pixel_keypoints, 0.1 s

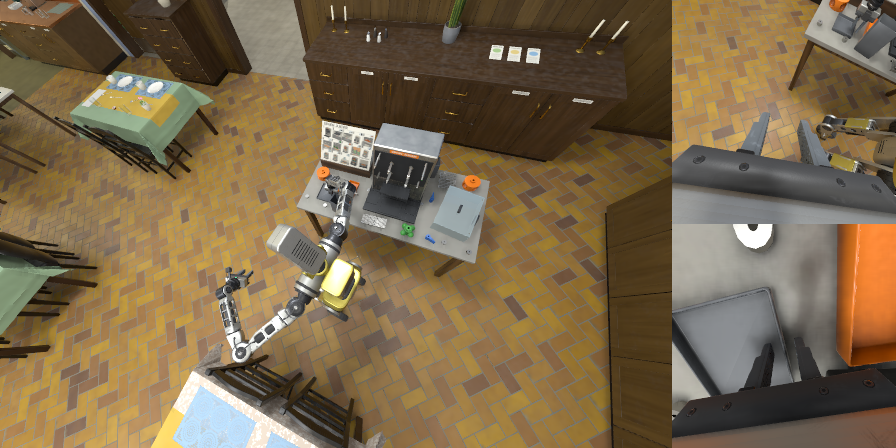R -16 -237 1816, 12 39 91, 92 30 -25, 30. L -515 280 1306, 19 -28 94, 98 8 -17, 40. Base. Camera 1571, -12 -40 -91

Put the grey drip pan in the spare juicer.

R495443500494454500500456500 L399586500 B500500500
